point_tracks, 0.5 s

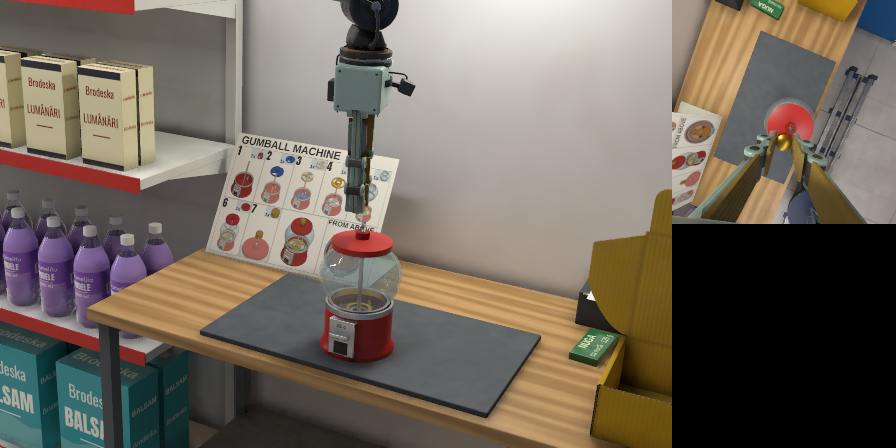R 38 -51 1601, -5 94 34, -23 32 -92, 29. Camera 789, 4 -94 -33
0: (360.4, 129.6, 1.560)
1: (359.2, 190.9, 1.624)
2: (353.6, 198.9, 1.579)

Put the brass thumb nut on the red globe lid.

0: (366.8, 135.1, 1.548)
1: (364.4, 199.2, 1.598)
2: (362.2, 202.5, 1.579)
